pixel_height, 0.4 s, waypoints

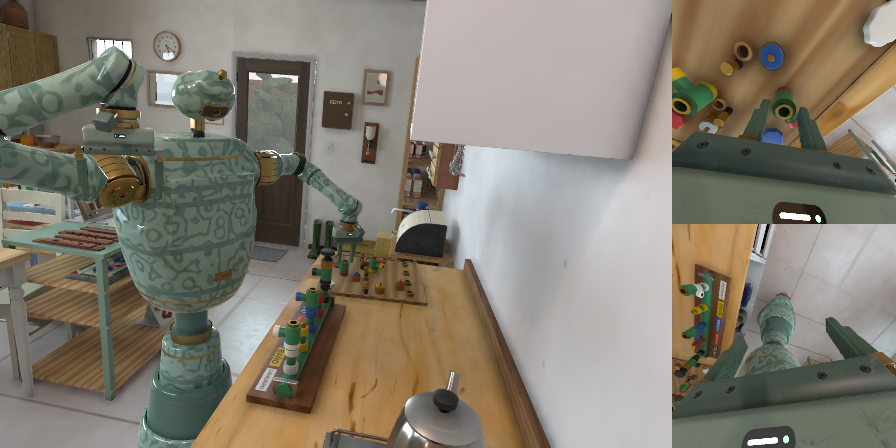R -382 177 759, 0 100 0, -90 0 -43, 110. L 81 544 1517, 0 100 0, -96 0 -28, 39. Base. Camera 619, 2 26 97, 100 -8 0

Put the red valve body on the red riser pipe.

R122192442 L344258075501499500461 B500500500
